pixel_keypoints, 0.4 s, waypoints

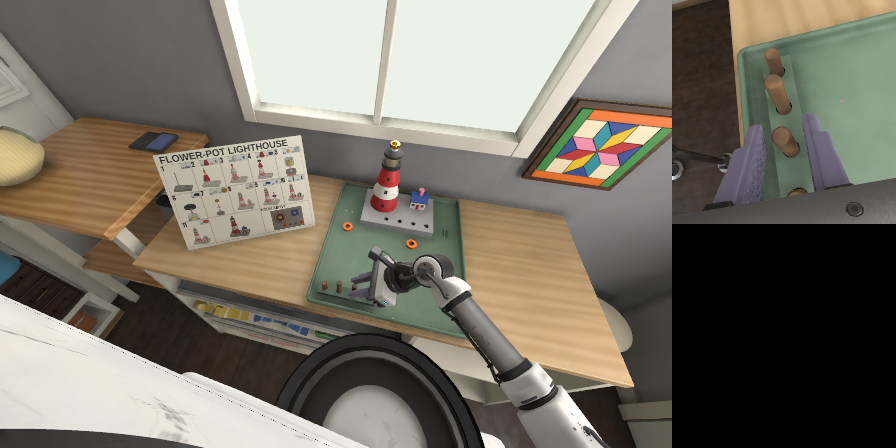R 50 168 672, -68 32 66, 23 -76 61, 30. Base. Camera 696, 0 -63 -78

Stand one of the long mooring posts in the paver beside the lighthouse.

R555583505516607504519581504
